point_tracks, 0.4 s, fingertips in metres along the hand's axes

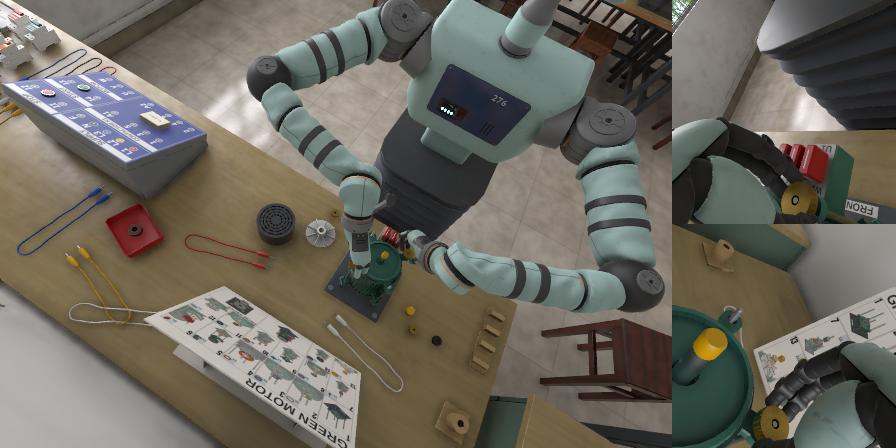R 44 90 735, -15 42 89, 10 91 -41, 21, tips 11 22 104, 20 56 105, 5 56 105. L 173 70 766, -14 44 89, 36 86 -37, 22, tips 14 -21 105, 20 -56 105, 5 -56 105. Base. Camera 1659, 15 -43 -89
0: (366.5, 243.2, 0.628)
1: (353.0, 253.9, 0.744)
2: (355.3, 271.1, 0.727)
3 thumb: (0.011, 0.022, 0.104)
4 index: (0.020, 0.056, 0.105)
5 middle: (0.005, 0.056, 0.105)
10: (427.5, 231.2, 0.660)
11: (411.6, 260.1, 0.758)
12: (403.9, 244.5, 0.774)
13 thumb: (0.014, -0.021, 0.105)
14 index: (0.020, -0.056, 0.105)
15 middle: (0.005, -0.056, 0.105)
base: (0.000, 0.000, 0.000)

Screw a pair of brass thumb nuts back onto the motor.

0: (366.9, 243.3, 0.627)
1: (346.4, 257.0, 0.738)
2: (362.2, 268.7, 0.731)
3 thumb: (0.011, 0.021, 0.104)
4 index: (0.020, 0.057, 0.105)
5 middle: (0.005, 0.057, 0.105)
10: (428.1, 231.2, 0.660)
11: (416.7, 255.6, 0.766)
12: (399.6, 248.7, 0.767)
13 thumb: (0.014, -0.021, 0.104)
15 middle: (0.005, -0.056, 0.104)
